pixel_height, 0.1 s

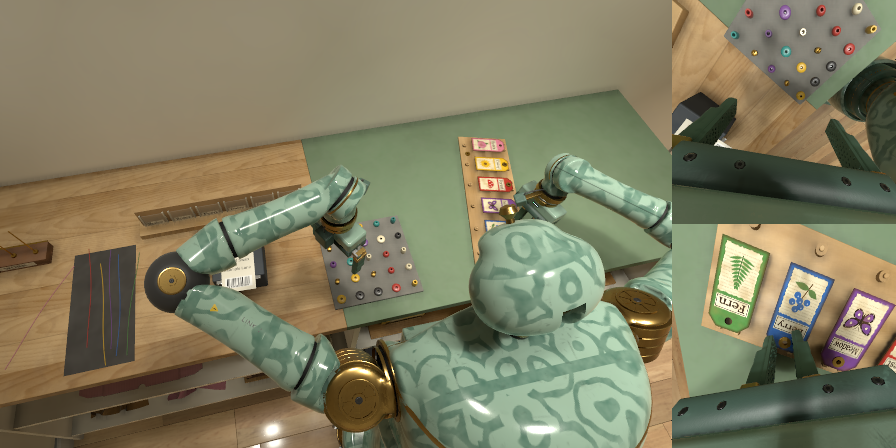R 504 931 545, -14 98 -10, -51 1 86, 21. L 20 780 397, 1 100 0, 68 0 -74, 110. Base. Camera 964, 2 86 51, 100 -2 0

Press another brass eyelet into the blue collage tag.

R518225037 L336248184
